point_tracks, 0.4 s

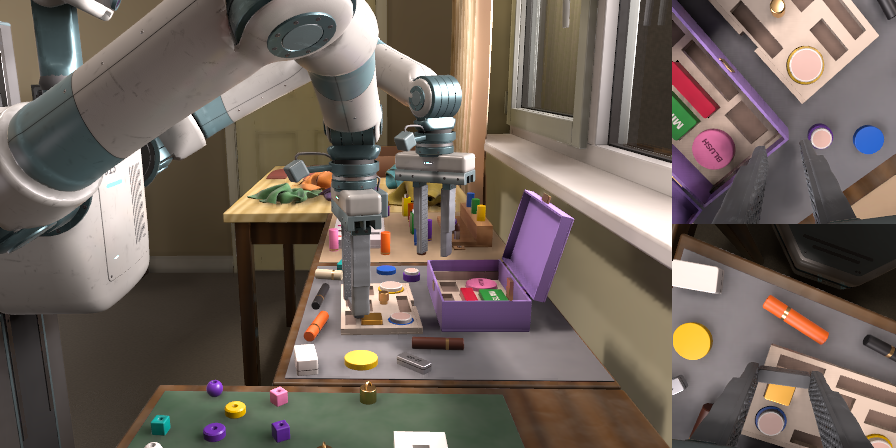R 29 109 878, 2 97 23, -17 -22 96, 53. L 172 41 1055, 3 97 23, -82 -10 56, 34. Base. Camera 1091, -2 -97 -23
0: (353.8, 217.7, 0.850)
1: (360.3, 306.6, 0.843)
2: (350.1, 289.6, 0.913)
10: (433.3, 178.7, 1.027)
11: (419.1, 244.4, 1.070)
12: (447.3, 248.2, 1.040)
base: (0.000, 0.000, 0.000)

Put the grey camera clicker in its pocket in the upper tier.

0: (348.8, 221.9, 0.871)
1: (349.8, 308.1, 0.866)
2: (349.1, 292.2, 0.931)
10: (410.5, 187.9, 1.061)
11: (397.1, 251.0, 1.104)
12: (423.5, 255.3, 1.073)
